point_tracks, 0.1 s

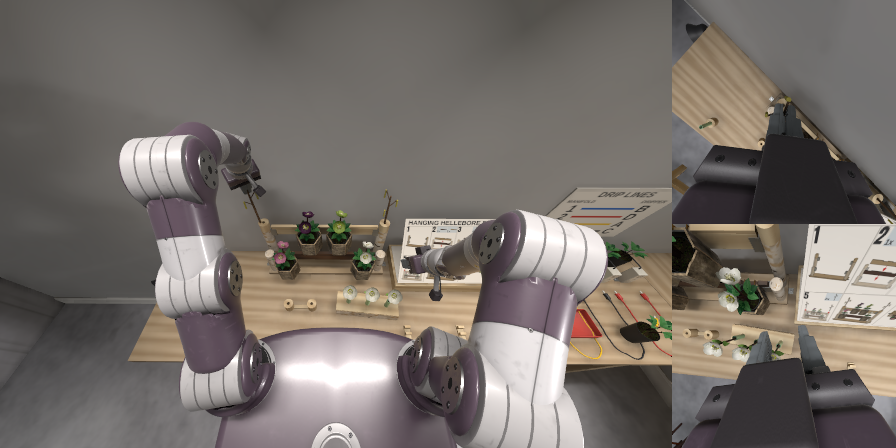R 249 125 737, -11 16 98, 97 -18 14, 40. L -302 -119 752, -24 29 93, 82 -45 35, 5. Base. Head 0 52. Camera 1809, 0 -62 -79
0: (429.8, 261.2, 0.620)
1: (402.1, 262.8, 0.733)
2: (419.0, 259.1, 0.741)
10: (239.6, 169.3, 0.641)
11: (248.7, 186.1, 0.757)
12: (241.5, 189.0, 0.748)
base: (0.000, 0.000, 0.000)
head: (0.002, 0.902)

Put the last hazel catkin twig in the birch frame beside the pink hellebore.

0: (429.7, 260.9, 0.620)
1: (402.0, 262.6, 0.734)
2: (418.9, 258.9, 0.742)
10: (240.0, 169.0, 0.642)
11: (248.3, 186.2, 0.756)
12: (242.6, 188.5, 0.749)
